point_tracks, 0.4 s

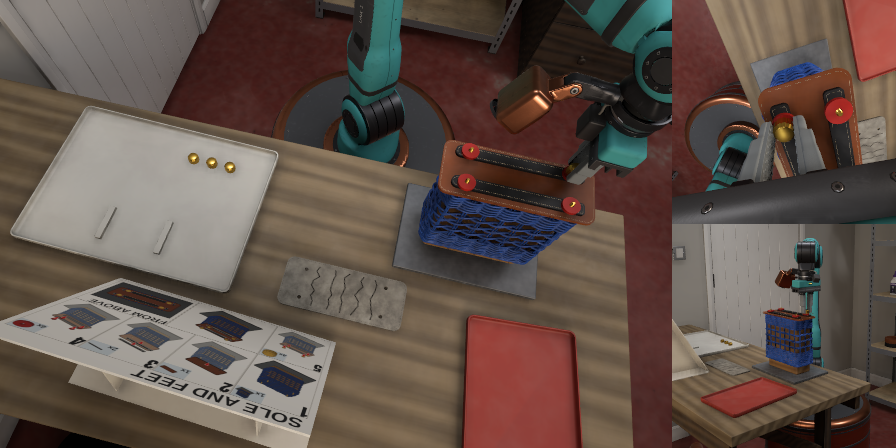R 361 -83 664, -4 41 91, -29 87 -40, 21. Base. Camera 826, 5 -40 -91
0: (628.9, 116.8, 0.555)
1: (578.0, 156.2, 0.672)
2: (575.9, 178.3, 0.656)
base: (0.000, 0.000, 0.000)

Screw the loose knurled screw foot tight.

0: (629.2, 117.9, 0.554)
1: (580.4, 163.6, 0.667)
2: (572.9, 171.4, 0.661)
